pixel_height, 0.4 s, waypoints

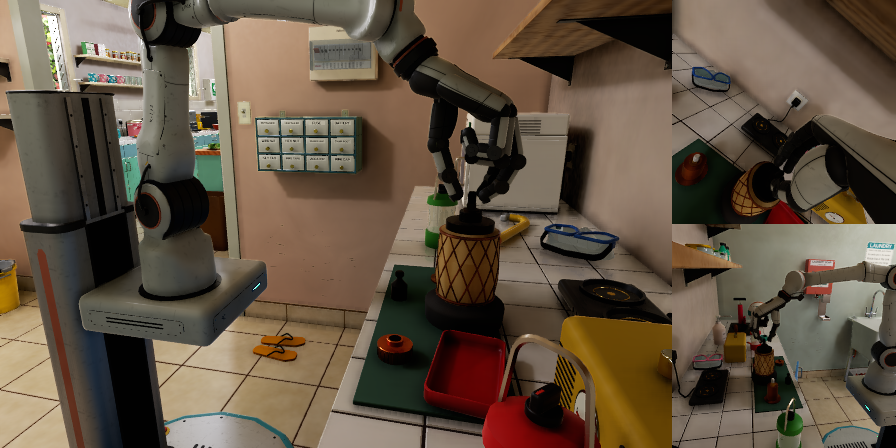R 202 120 631, 4 100 -1, 98 -4 -17, 20, tips 22 47 176, 34 88 178, 9 88 178, -14 57 93, -30 56 84. Base. Camera 342, 0 27 96, 100 1 0

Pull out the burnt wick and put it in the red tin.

R469191217500500500498t500500500i500495501m500497500r500500501l500500500 B500500500
